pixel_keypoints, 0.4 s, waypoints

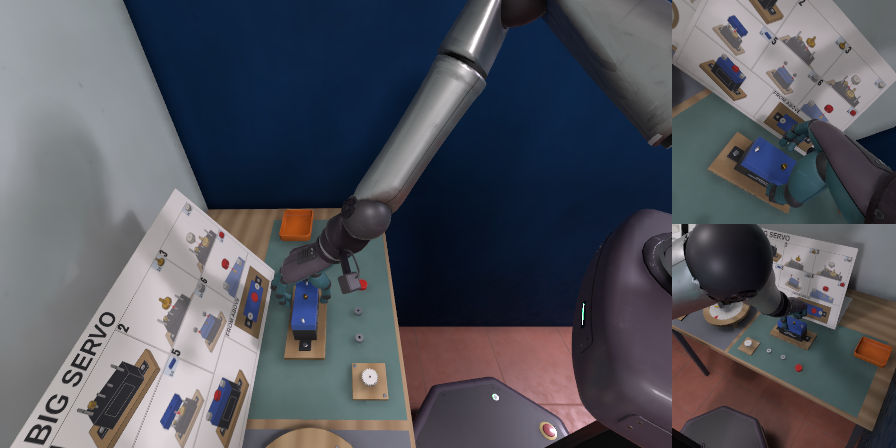R -62 148 615, 2 73 69, -100 1 2, 58, tips 15 10 124, 23 84 126, 6 83 125, -10 41 66, -22 39 60. Base. Camera 616, -3 -73 -69

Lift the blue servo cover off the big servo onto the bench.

R463560520487616517452615517t500500500i500500500m500500500r500500500l500500500 B500500500
